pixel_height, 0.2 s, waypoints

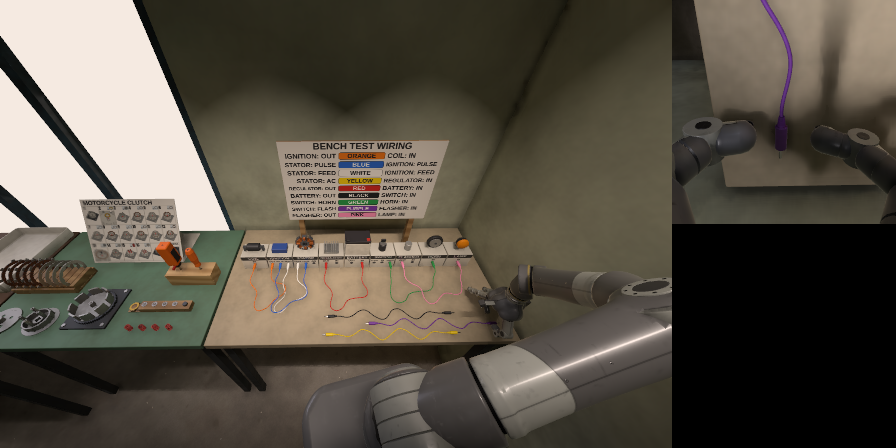R 581 875 413, 0 100 4, 2 -4 100, 40, tips 0 -33 158, 30 122 159, 0 31 160, -30 123 159. Base. Camera 907, 0 68 73, 100 0 0

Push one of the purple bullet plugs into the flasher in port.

R488320019500500500491t500506500i500502498m500496501r500502498 B500500500
